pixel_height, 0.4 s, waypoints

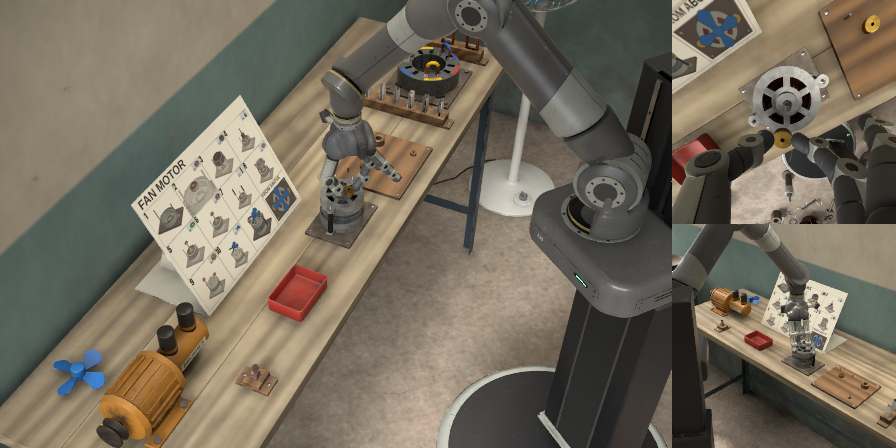R 23 1301 1531, 2 100 1, 86 -3 50, 19, tips 0 -24 176, 30 97 176, 0 19 178, -30 106 171. Base. Camera 1442, 0 68 73, 100 1 0

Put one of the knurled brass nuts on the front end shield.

R330193130500500500485t500508497i500500500m500488496r500502499 B500500500
